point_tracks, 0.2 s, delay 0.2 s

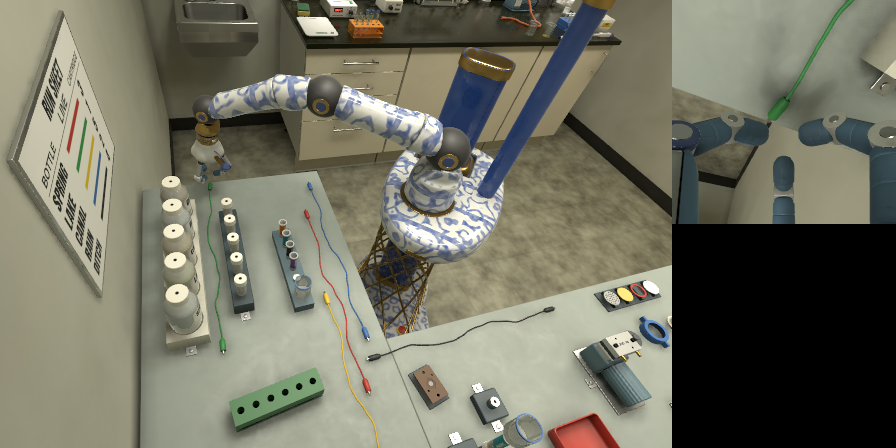R -403 -155 1195, -25 59 77, -94 3 -33, 28, tips 0 -22 133, 19 11 132, -19 11 132. Base. Camera 1706, 13 -66 -74
0: (206.7, 145.5, 1.102)
1: (215.1, 173.9, 1.202)
2: (199.3, 173.8, 1.187)
3: (0.000, -0.022, 0.133)
4: (0.019, 0.011, 0.132)
5: (-0.019, 0.011, 0.132)
base: (0.000, 0.000, 0.000)

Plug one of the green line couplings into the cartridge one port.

0: (207.3, 151.9, 1.122)
1: (215.4, 179.1, 1.223)
2: (199.4, 178.7, 1.207)
4: (0.019, 0.011, 0.133)
5: (-0.020, 0.011, 0.133)
